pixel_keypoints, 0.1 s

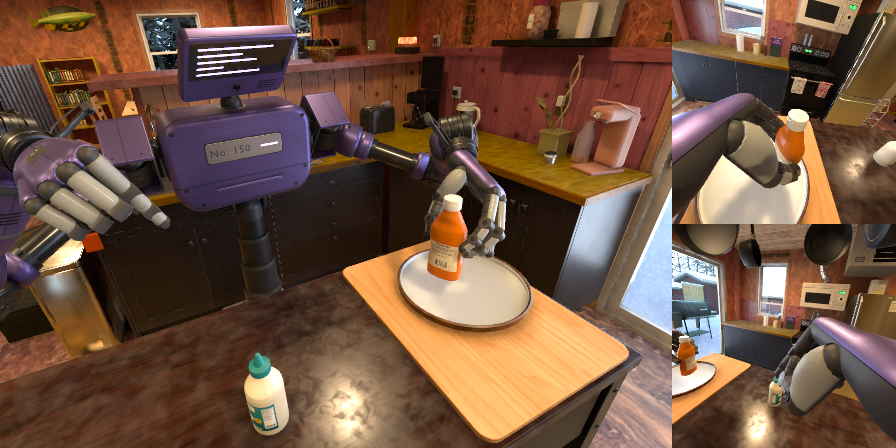R -325 -8 624, 71 61 35, 45 -2 -89, 0, tips 37 77 140, 30 84 218, 11 76 130, -17 70 116, -39 68 105. L 273 34 833, -50 87 -7, -66 -33 67, 72, tips 26 -33 217, 37 -131 220, 7 -130 220, -22 -126 213, -48 -156 191. Camera 1595, -5 -88 -48

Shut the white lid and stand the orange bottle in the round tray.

R258427500321492500321492500t500500500i500500500m500500501r500500500l500500500 L649455522613510515642526529t502481497i500510499m500509498l500500500
